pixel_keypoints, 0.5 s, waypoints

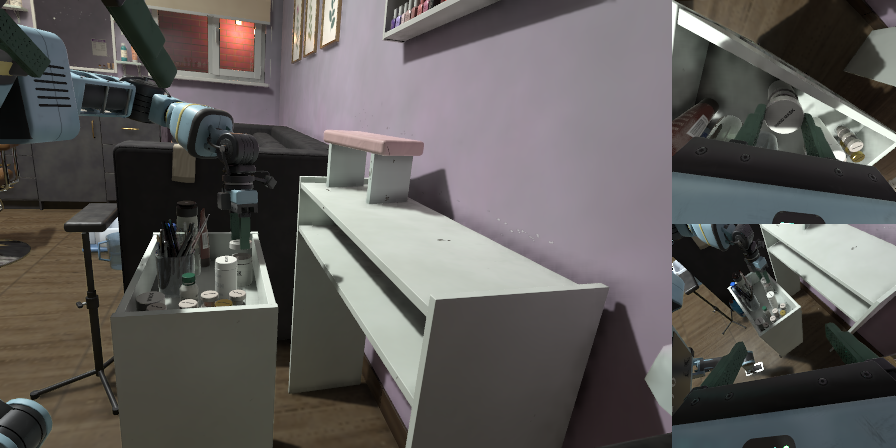R -196 -131 320, 9 44 90, 98 13 -16, 110. L -220 40 907, -2 98 18, 53 16 -83, 50. Camera 1010, 8 -96 -28

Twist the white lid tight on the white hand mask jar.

R129082499 L403456504408537509400529500
